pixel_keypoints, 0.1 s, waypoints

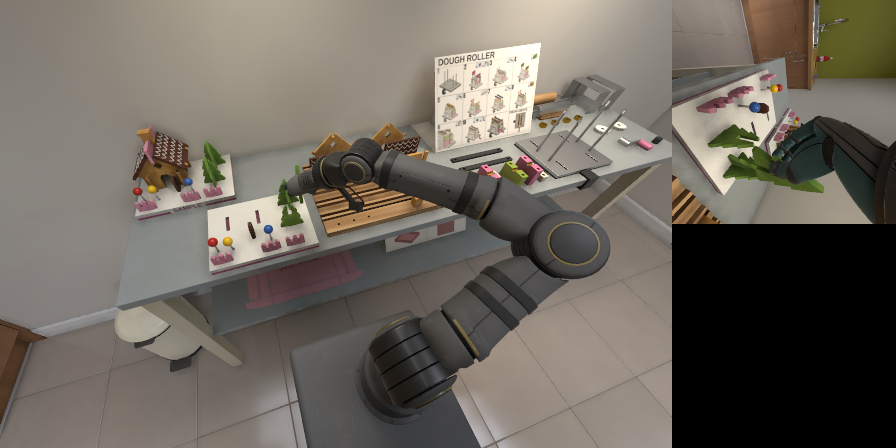R -86 -81 640, -17 -3 99, -97 21 -16, 3, tips 13 31 104, 18 47 105, 3 47 106. Base. Head -18 52. Camera 1472, 0 -62 -79

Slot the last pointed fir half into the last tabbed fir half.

R453451493454456493448459494t502514495i499492497m500494497 B501501500 E501499
